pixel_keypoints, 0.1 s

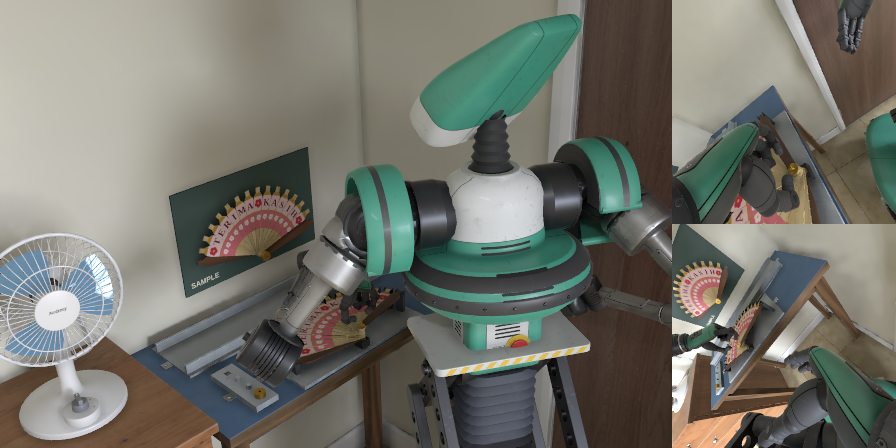R 342 224 1629, -89 41 -20, -16 14 98, 96, tips 15 -12 123, 21 106 124, 4 106 125, -13 107 122, -28 104 102. L 57 222 1750, 8 91 41, -73 34 -59, 18, tips 17 -24 106, 17 -70 108, 6 -43 74, -10 -40 66, -22 -39 59. Base. Camera 1015, -6 -91 -42

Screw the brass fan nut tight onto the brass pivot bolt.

R700616500i500500500r500500500 L520567497518637499528629496t500500500i500500500m500500500r500500500l500500500 B500500500
